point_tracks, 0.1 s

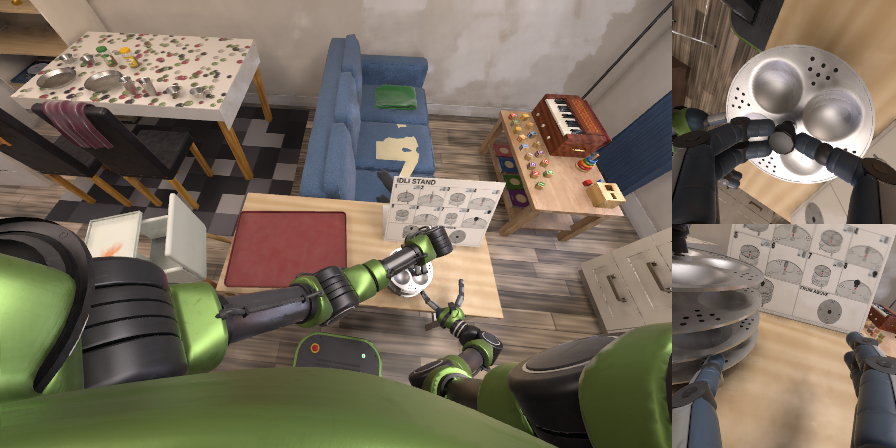R 396 240 938, 2 -70 72, 95 -21 -23, 126, tips 0 -75 145, 12 74 147, -12 74 147. L 272 155 899, 7 68 73, -30 -68 67, 18, tips 0 18 128, 12 -17 130, -12 -18 130. Base. Camera 1006, 0 -49 -87
0: (449.6, 317.2, 0.852)
1: (419.9, 289.4, 0.955)
2: (460.3, 283.5, 0.921)
3: (0.000, -0.075, 0.145)
4: (0.012, 0.074, 0.147)
5: (-0.012, 0.074, 0.147)
10: (415.3, 245.2, 0.812)
11: (407.3, 261.6, 0.912)
12: (412.5, 269.8, 0.887)
13: (0.000, 0.018, 0.128)
14: (0.012, -0.017, 0.130)
15: (-0.012, -0.018, 0.130)
base: (0.000, 0.000, 0.000)

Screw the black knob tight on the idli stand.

0: (448.4, 317.3, 0.856)
1: (419.2, 289.7, 0.961)
2: (459.5, 283.7, 0.923)
3: (0.000, -0.078, 0.144)
10: (420.4, 245.5, 0.813)
11: (410.1, 263.2, 0.908)
12: (409.8, 268.4, 0.893)
13: (0.000, 0.004, 0.120)
14: (0.012, -0.005, 0.124)
15: (-0.012, -0.007, 0.125)
